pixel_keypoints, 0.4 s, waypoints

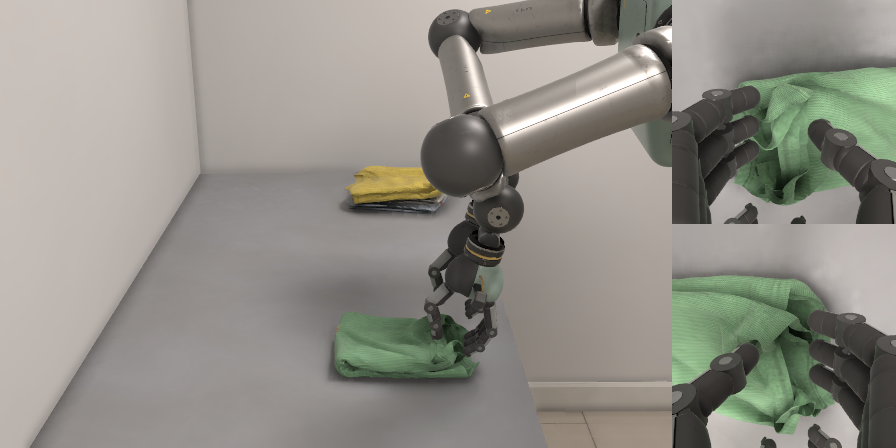R 212 134 1659, -25 92 30, 96 27 -4, 36, tips 0 -28 145, 23 26 147, 0 26 147, -23 26 147. L 193 181 1534, -23 88 42, -96 -27 4, 35, tips 0 27 145, 23 -26 147, 0 -26 147, -23 -26 147. Base. Camera 763, -3 -94 -33

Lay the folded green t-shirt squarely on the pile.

R621502499596596500633601497t500496500i500504500m500504500r500504500 L620554498594649498632655496t500504500i500496500m500496500r500496500 B500500500
